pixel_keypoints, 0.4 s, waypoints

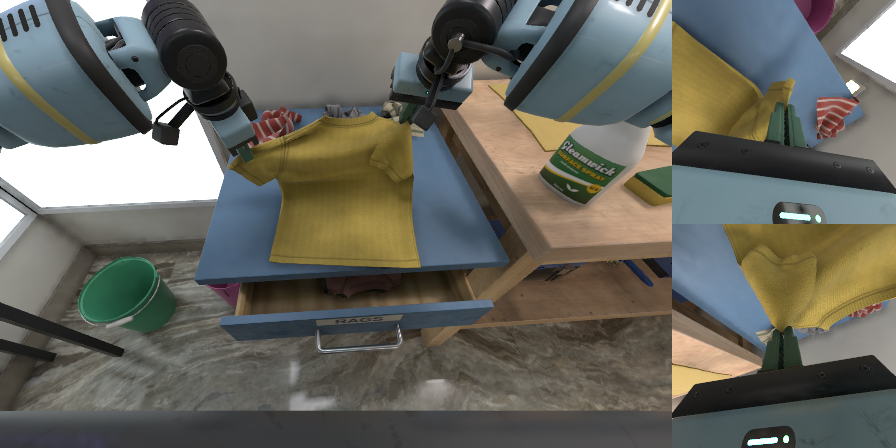R 134 -202 492, -8 13 99, -99 -12 -7, 3. L -171 -134 493, -1 33 94, -57 -78 27, 3. Base. Head 0 52. Camera 568, 0 -62 -79

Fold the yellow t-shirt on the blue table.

R626228316591325361575320358 L363295347396380380401390381 B500500500
